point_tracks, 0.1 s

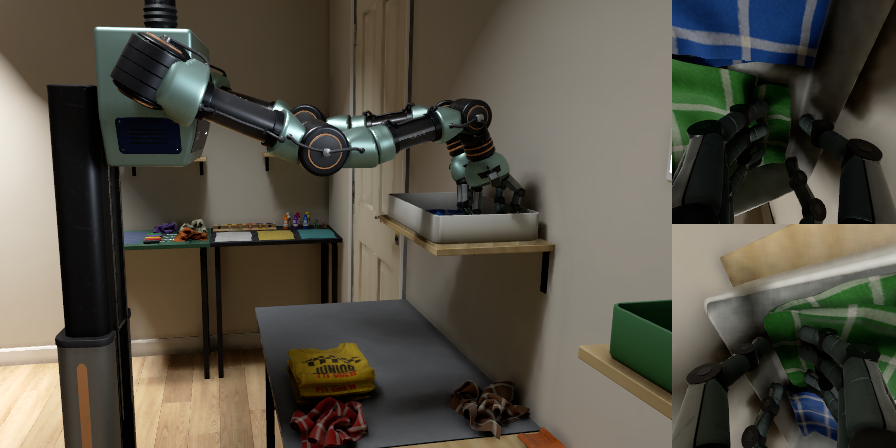R 354 -14 1270, 38 86 34, -92 37 9, 30, tips 0 -24 146, 12 23 147, -12 23 147. L 345 -27 1338, 42 90 8, 89 -43 18, 31, tips 0 25 145, 12 -23 146, -12 -23 146. Base. Camera 1413, 1 -98 -18
0: (484.5, 166.3, 1.229)
1: (512.3, 212.1, 1.268)
2: (489.9, 220.8, 1.273)
3: (0.000, -0.024, 0.146)
4: (0.012, 0.023, 0.147)
5: (-0.012, 0.023, 0.147)
10: (467.0, 162.1, 1.328)
11: (497.8, 206.1, 1.343)
12: (478.9, 215.6, 1.334)
13: (0.000, 0.025, 0.145)
14: (0.012, -0.023, 0.146)
15: (-0.012, -0.023, 0.146)
base: (0.000, 0.000, 0.000)

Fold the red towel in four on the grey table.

0: (484.8, 161.6, 1.228)
1: (512.6, 207.6, 1.266)
2: (490.1, 216.4, 1.271)
3: (0.000, -0.025, 0.146)
5: (-0.012, 0.023, 0.146)
10: (467.8, 157.5, 1.327)
11: (498.0, 202.1, 1.341)
12: (479.0, 211.3, 1.332)
13: (0.000, 0.024, 0.145)
14: (0.012, -0.023, 0.147)
15: (-0.012, -0.024, 0.146)
